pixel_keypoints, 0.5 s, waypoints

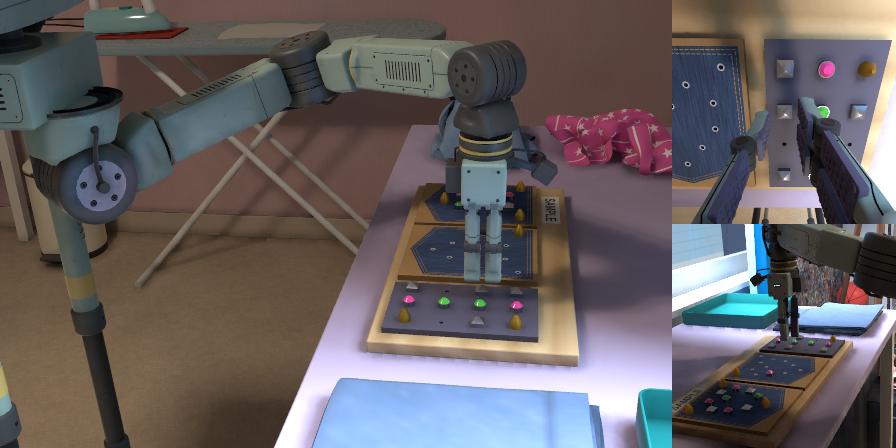R 189 48 1063, 6 91 40, -21 41 -89, 25. Camera 556, -6 -91 -40

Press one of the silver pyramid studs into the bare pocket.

R646440507645557506643580506
